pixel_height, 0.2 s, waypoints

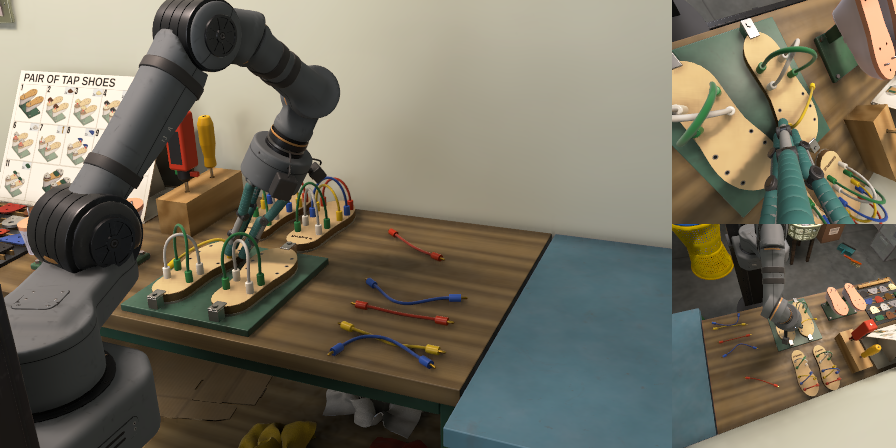R -197 549 1236, -47 88 9, -86 -48 18, 14. Base. Camera 598, -2 39 92, 100 6 0

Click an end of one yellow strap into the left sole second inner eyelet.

R235246049499500501515 B500500500
